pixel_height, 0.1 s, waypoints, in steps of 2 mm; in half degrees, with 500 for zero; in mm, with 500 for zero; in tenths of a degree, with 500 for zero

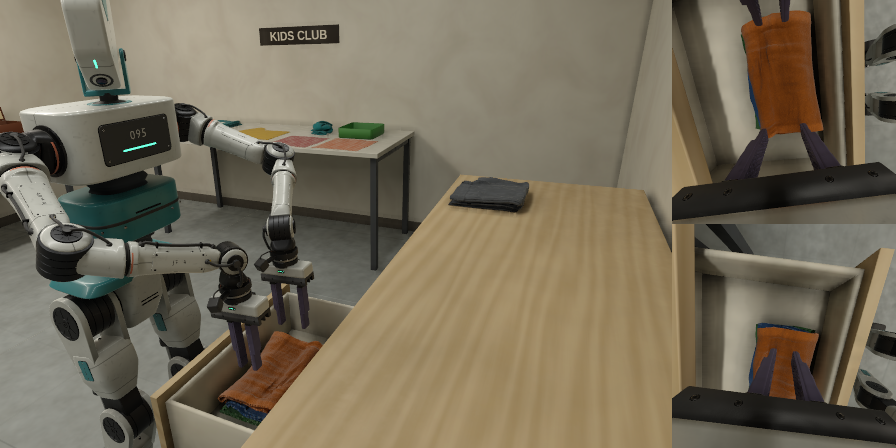R -217 675 885, 7 100 -3, -90 8 42, 28. L -132 676 1051, 6 100 -4, -91 7 42, 60. Base. Camera 1436, -1 36 93, 100 3 0

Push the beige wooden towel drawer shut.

R242344399500500501500 L293302401502500500500 B500500500
